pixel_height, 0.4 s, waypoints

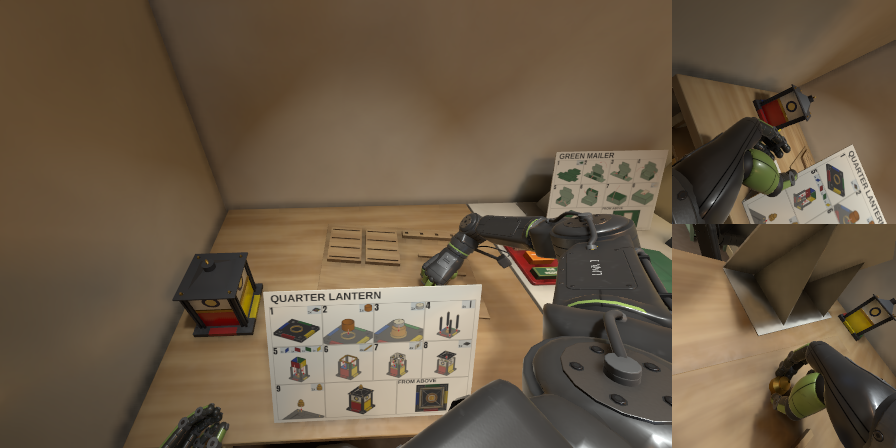R 296 654 430, -1 100 1, -82 0 -57, 24, tips 15 27 124, 24 65 126, 7 66 125, -10 40 66, -21 39 60. L -204 527 95, 62 -8 78, 75 -26 -61, 26, tips 15 -27 124, 21 -67 125, 4 -67 126, -12 -68 122, -27 -70 109. Base. Camera 678, 0 66 75, 100 0 0

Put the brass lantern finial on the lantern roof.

R435289034499501499483t501506499i500496500m500495499r500500497l501500497 L213421152500500500499t500500500i500500501m500500500r500501500l500500500 B500500500
